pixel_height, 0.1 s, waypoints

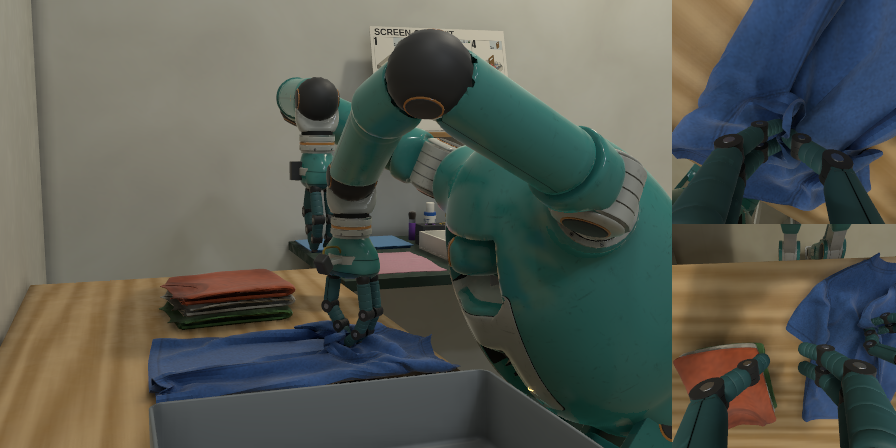R -32 205 1242, 0 100 0, 30 0 -95, 30, tips 0 -24 146, 12 24 147, -12 23 147. L 21 318 1070, -1 100 0, -80 -1 60, 0, tips 0 6 147, 12 -7 147, -12 -7 147. Base. Camera 357, 0 14 99, 100 0 0

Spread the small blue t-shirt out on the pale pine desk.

R316238152500500499499t500500499i500499500m500500499 L355315069500512500500t500480489i500515493m500515493 B500499500
